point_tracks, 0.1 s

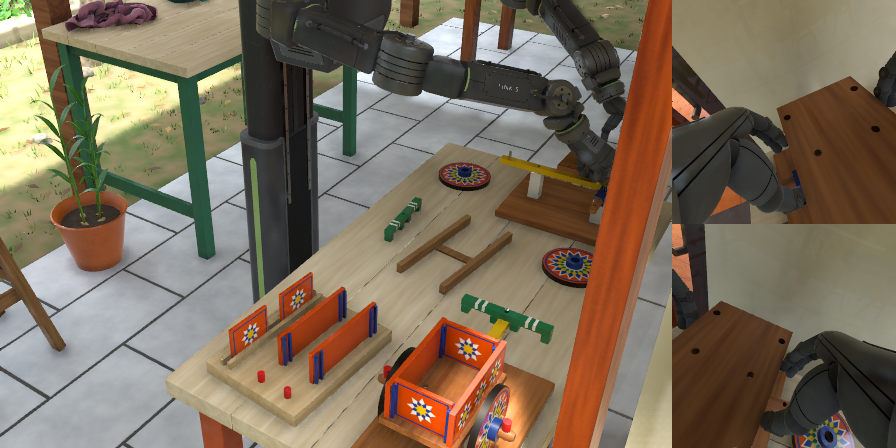R 514 -92 1500, 18 64 74, 77 38 -51, 47, tips 10 11 104, 17 71 105, 5 70 105, -8 34 54, -18 33 49. L 587 -146 1588, -19 94 27, -88 -29 37, 47, tips 9 -11 104, 17 -70 105, 5 -70 105, -8 -34 54, -18 -33 49. Base. Camera 872, 0 -84 -54
0: (601.5, 131.5, 1.411)
1: (580.6, 170.4, 1.517)
2: (612.9, 182.2, 1.483)
3: (0.010, 0.011, 0.104)
4: (0.017, 0.071, 0.105)
5: (0.005, 0.070, 0.105)
6: (-0.008, 0.034, 0.054)
7: (-0.018, 0.033, 0.049)
10: (634.1, 96.0, 1.555)
11: (600.8, 149.0, 1.600)
12: (633.5, 157.0, 1.576)
13: (0.009, -0.011, 0.104)
14: (0.017, -0.070, 0.105)
15: (0.005, -0.070, 0.105)
16: (-0.008, -0.034, 0.054)
17: (-0.018, -0.033, 0.049)
base: (0.000, 0.000, 0.000)

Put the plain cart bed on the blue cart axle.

0: (605.9, 137.6, 1.425)
1: (585.3, 175.7, 1.532)
2: (617.9, 186.9, 1.497)
3: (0.013, 0.010, 0.104)
4: (0.020, 0.069, 0.106)
7: (-0.018, 0.033, 0.048)
10: (636.6, 103.0, 1.565)
11: (603.4, 155.6, 1.610)
12: (636.6, 163.7, 1.585)
13: (0.012, -0.009, 0.104)
14: (0.020, -0.070, 0.105)
16: (-0.008, -0.034, 0.053)
